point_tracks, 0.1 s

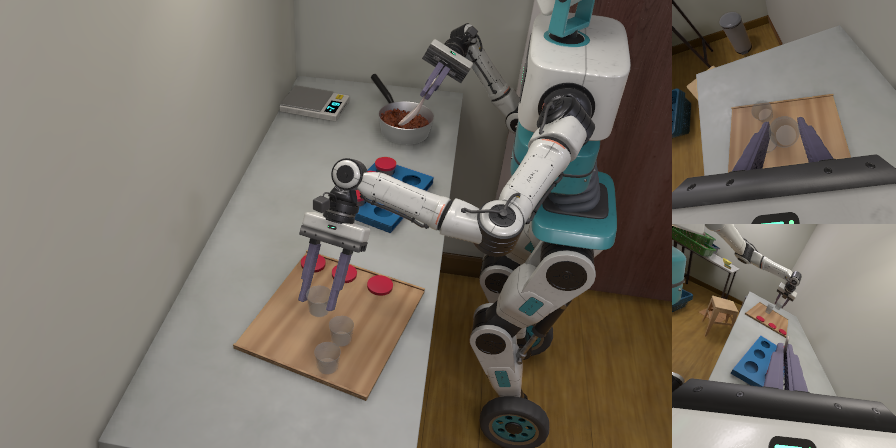R 242 -349 1811, -47 71 -51, -84 -54 2, 3. L -37 152 1365, -25 96 10, -91 -27 32, 50. Base. Camera 1091, 1 -78 -63
0: (443.8, 64.6, 1.873)
1: (429.8, 93.9, 1.811)
2: (422.4, 89.1, 1.812)
10: (331.5, 241.5, 1.353)
11: (301.0, 293.7, 1.377)
12: (332.6, 304.4, 1.354)
base: (0.000, 0.000, 0.000)

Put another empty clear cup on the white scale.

0: (443.8, 64.7, 1.873)
1: (429.3, 93.5, 1.811)
2: (422.9, 89.5, 1.812)
10: (331.4, 241.6, 1.353)
11: (301.3, 293.9, 1.377)
12: (332.2, 304.4, 1.355)
base: (0.000, 0.000, -0.003)
